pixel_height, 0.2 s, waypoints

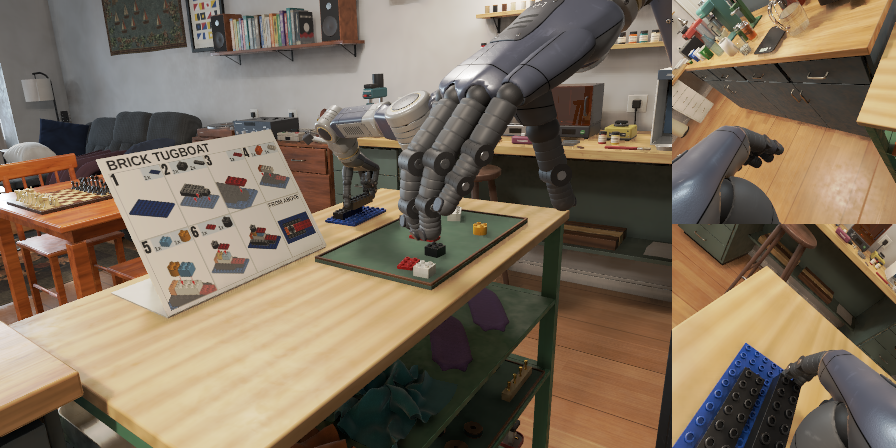R 41 337 1353, 0 100 0, 59 0 81, 91, tips 15 -5 124, 24 101 125, 6 101 125, -10 42 56, -22 42 51. L 105 100 362, 0 100 0, 97 0 26, 96, tips 15 12 123, 21 -106 124, 4 -106 125, -13 -107 122, -28 -104 102. Base. Camera 396, -2 29 96, 100 6 0

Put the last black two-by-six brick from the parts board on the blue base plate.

R358199053500500500485t500516502i499490502m500493500r500500500l500500500 L490204296 B500500500
